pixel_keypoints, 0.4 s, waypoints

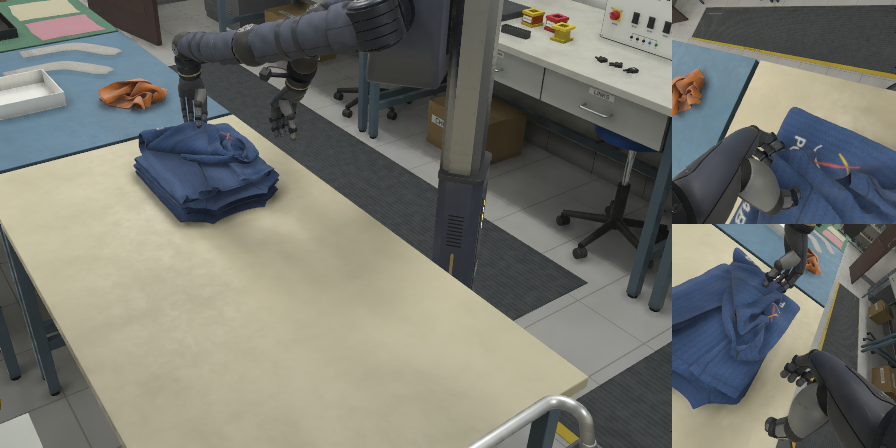R -132 -235 1927, 7 95 31, -54 -22 81, 60, tips 15 9 125, 21 84 126, 4 84 125, -12 85 121, -28 87 109. L -374 -276 2041, 3 100 6, 6 6 -100, 44, tips 15 -17 124, 21 -76 125, 4 -76 125, -13 -77 122, -28 -78 109. Base. Camera 1783, 0 -84 -54

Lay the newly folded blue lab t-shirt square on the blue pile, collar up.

R445295500457367498440362501t500500500i500501500m500500500r500500500l500500499 L362284501363348504366350498t500494500i500507500m500508500r500509500l500508500 B500500500
